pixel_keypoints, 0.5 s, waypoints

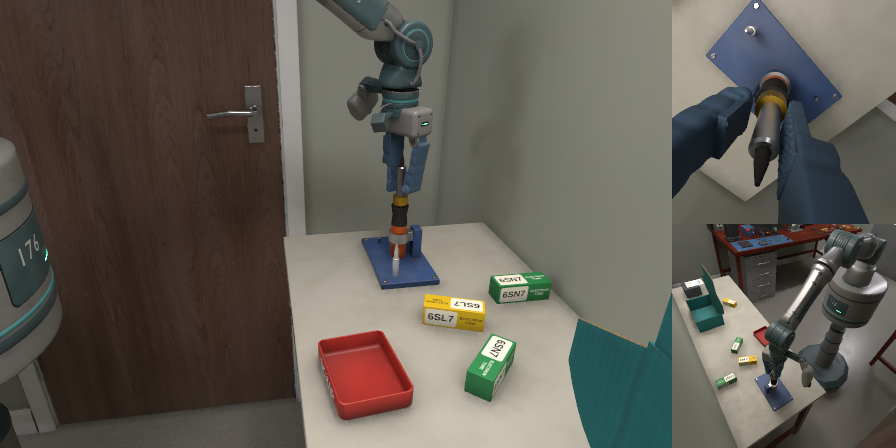R 113 -74 907, 1 91 41, -62 -32 72, 26. Camera 478, -1 -91 -42

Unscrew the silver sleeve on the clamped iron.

R569344501561445499569433503
